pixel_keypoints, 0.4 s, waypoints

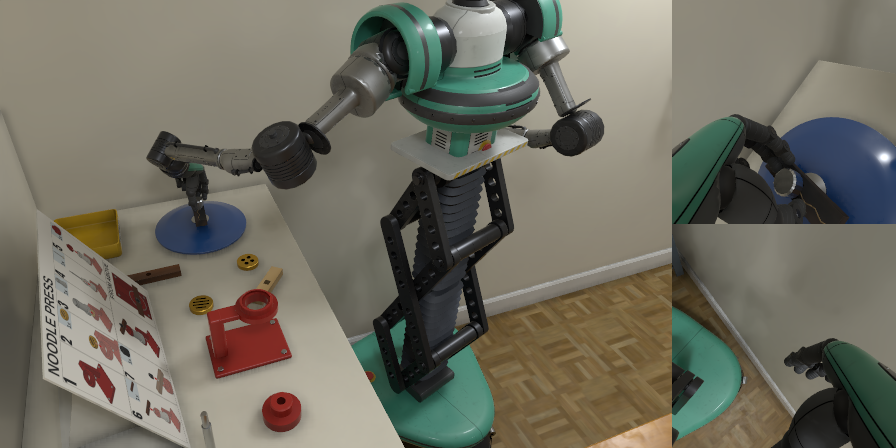R 345 -94 1672, 26 93 27, -59 -7 80, 96, tips 15 -12 123, 21 106 124, 4 106 125, -13 107 122, -28 104 102. L -344 -58 1354, 0 82 58, -7 58 -81, 35, tips 15 -22 124, 24 -72 126, 6 -72 125, -10 -41 66, -22 -40 59. Base. Camera 1711, 1 -81 -58

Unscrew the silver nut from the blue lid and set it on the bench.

R602397500 L354400500352470504370457497t499500500i500499499m500500500r500500500l501501501 B500500500
